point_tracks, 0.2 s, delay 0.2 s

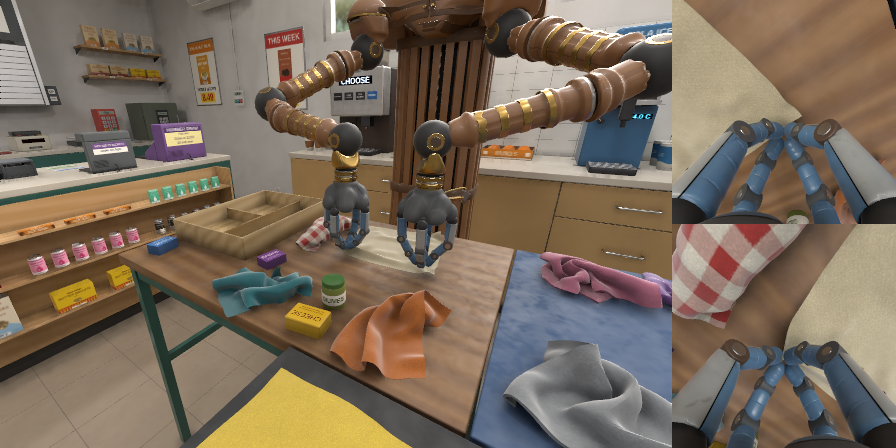R 29 54 854, 2 93 35, 84 18 -51, 9, tips 0 -15 176, 13 0 175, 0 13 175, -12 0 175. L 212 85 745, 2 93 36, 92 13 -38, 8, tips 0 14 179, 14 0 179, 0 -13 179, -14 0 179. Base. Camera 391, -2 -93 -36
0: (345.0, 201.3, 0.811)
1: (340.9, 241.1, 0.861)
2: (349.7, 243.2, 0.847)
3: (0.000, -0.015, 0.176)
4: (0.013, 0.000, 0.175)
5: (0.000, 0.013, 0.175)
6: (-0.012, 0.000, 0.175)
10: (425.5, 211.4, 0.702)
11: (427.0, 258.6, 0.740)
12: (415.5, 256.7, 0.750)
13: (0.000, 0.014, 0.179)
14: (0.014, 0.000, 0.179)
15: (0.000, -0.013, 0.179)
16: (-0.014, 0.000, 0.179)
base: (0.000, 0.000, 0.000)

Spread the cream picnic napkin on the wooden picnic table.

0: (345.0, 201.3, 0.811)
1: (341.3, 241.2, 0.861)
2: (349.2, 243.1, 0.847)
3: (0.000, -0.014, 0.176)
4: (0.012, 0.000, 0.174)
5: (0.000, 0.011, 0.174)
6: (-0.010, 0.000, 0.174)
10: (425.9, 208.9, 0.704)
11: (431.1, 256.3, 0.740)
12: (412.6, 254.2, 0.752)
13: (0.000, 0.023, 0.179)
14: (0.024, 0.000, 0.179)
15: (0.000, -0.023, 0.179)
16: (-0.024, 0.000, 0.179)
